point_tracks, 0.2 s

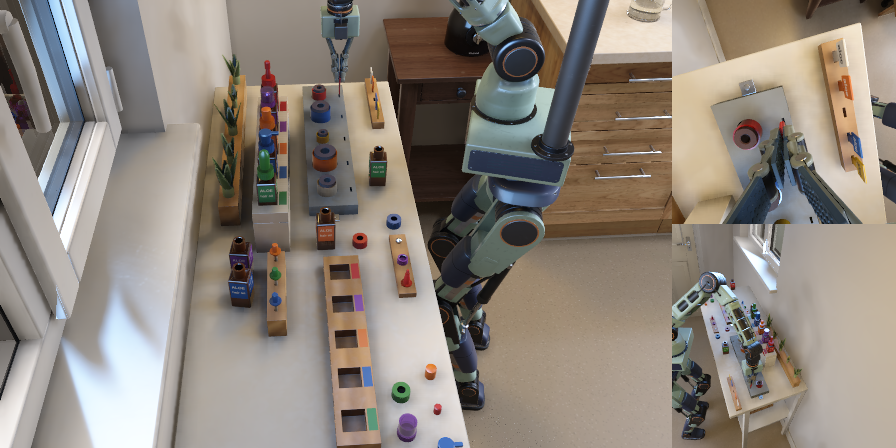R 9 -402 1810, 0 72 69, 100 -5 5, 2. Base. Camera 1067, 0 -72 -69
0: (338.7, 32.0, 1.726)
1: (334.4, 73.1, 1.809)
2: (342.5, 72.8, 1.810)
base: (0.000, 0.000, 0.000)

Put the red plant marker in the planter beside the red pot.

0: (338.8, 33.4, 1.729)
1: (334.7, 74.4, 1.812)
2: (342.2, 74.1, 1.813)
